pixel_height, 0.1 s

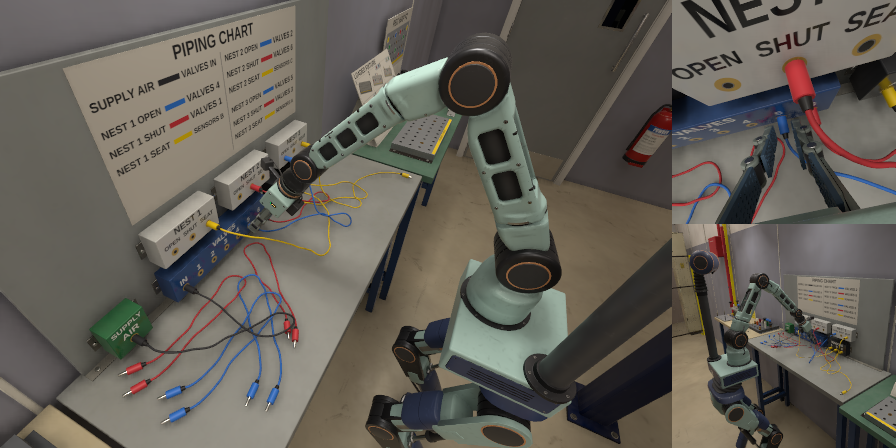R -158 625 675, -49 84 23, 42 0 91, 24. Base. Camera 696, 5 67 74, 100 -8 0

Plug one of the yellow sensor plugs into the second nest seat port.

R264214104500501500500
